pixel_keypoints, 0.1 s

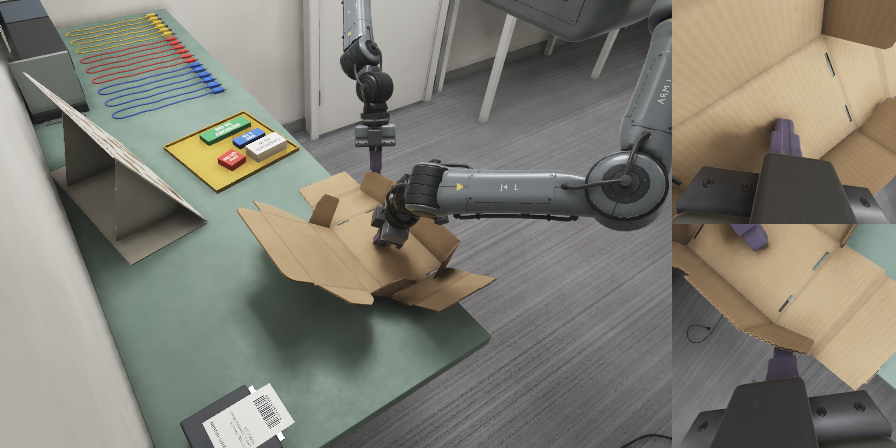R 99 -118 1197, 4 96 26, -99 0 15, 0. L 99 36 1086, -23 43 87, 16 -87 47, 0. Base. Camera 1622, 3 -71 -70

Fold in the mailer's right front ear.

R532359479537435479529435479 L562491505544519506543534503 B500500500
